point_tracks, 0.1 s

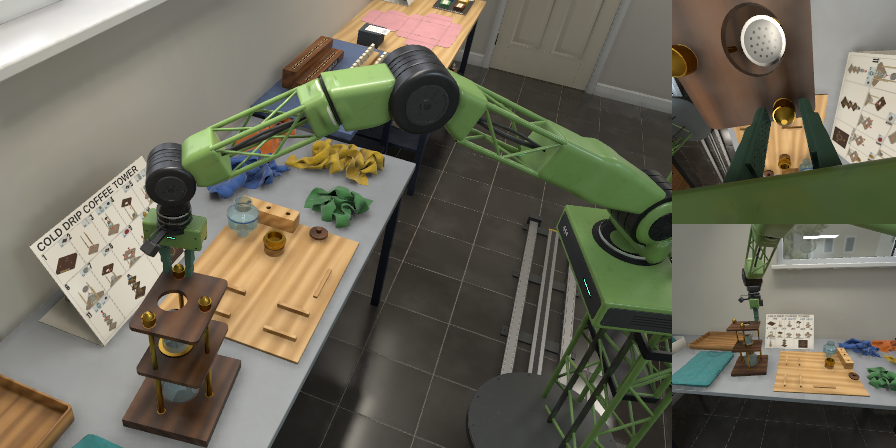R -321 98 1211, -11 77 63, -99 -16 3, 35. Base. Camera 1189, 10 -77 -63
0: (174.4, 225.9, 1.135)
1: (191.1, 273.3, 1.210)
2: (164.8, 268.8, 1.212)
base: (0.000, 0.000, 0.000)

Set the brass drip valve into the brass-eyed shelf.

0: (176.9, 214.8, 1.129)
1: (193.6, 263.2, 1.203)
2: (167.1, 258.7, 1.205)
